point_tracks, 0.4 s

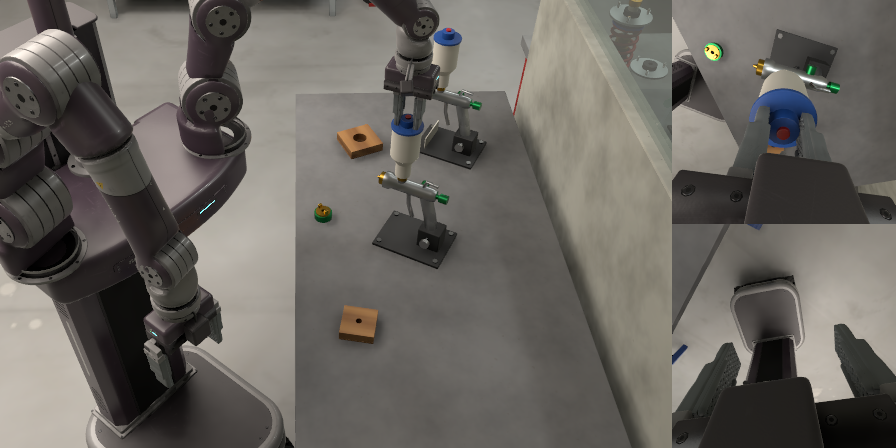R -228 204 1115, -1 71 71, -62 55 -56, 94. L 143 -207 1418, 0 70 71, 92 27 -27, 29. Base. Camera 1179, 1 -71 -71
0: (177.4, 305.9, 1.030)
1: (214.9, 330.8, 1.146)
2: (160.9, 378.5, 1.083)
10: (411.9, 66.2, 1.333)
11: (418.9, 121.1, 1.412)
12: (395.6, 115.4, 1.425)
base: (0.000, 0.000, 0.000)

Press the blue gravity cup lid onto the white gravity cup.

0: (178.5, 305.6, 1.030)
1: (215.8, 330.6, 1.147)
2: (161.8, 378.3, 1.083)
10: (410.9, 67.5, 1.335)
11: (415.7, 121.9, 1.415)
12: (396.7, 117.2, 1.425)
